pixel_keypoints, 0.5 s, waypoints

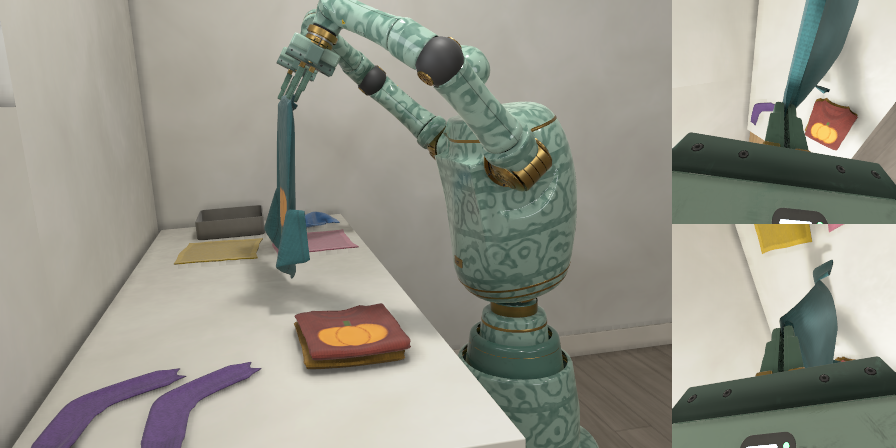R -146 -352 1588, -44 89 13, 89 41 21, 3. L -94 -285 1273, -45 89 11, 88 42 22, 3. Base. Camera 1282, -6 -97 -22

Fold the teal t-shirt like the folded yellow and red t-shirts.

R495236504474294505479298504 L519218506498295505491289506 B500500500
